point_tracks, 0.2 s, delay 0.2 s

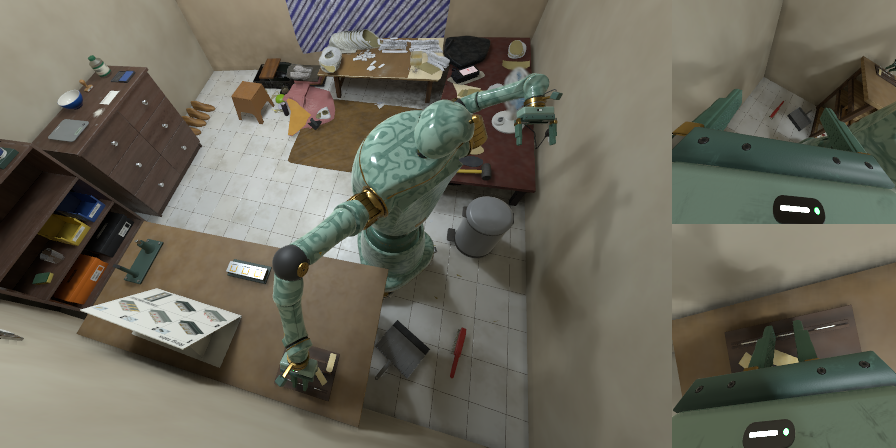R -119 536 998, -2 87 49, -95 -16 25, 26. L 730 -301 1092, 1 100 -3, -100 1 0, 110. Base. Camera 1141, -14 -46 -87
0: (297.6, 360.6, 0.939)
1: (305.7, 385.8, 0.993)
2: (292.8, 381.6, 1.004)
10: (534.1, 108.1, 1.095)
11: (517.2, 140.8, 1.093)
12: (552.8, 140.5, 1.092)
base: (0.000, 0.000, 0.000)

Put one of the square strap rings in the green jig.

0: (287.7, 346.8, 0.922)
1: (296.1, 372.7, 0.977)
2: (284.7, 369.1, 0.987)
10: (534.2, 108.1, 1.096)
11: (517.3, 140.8, 1.093)
12: (552.9, 140.4, 1.092)
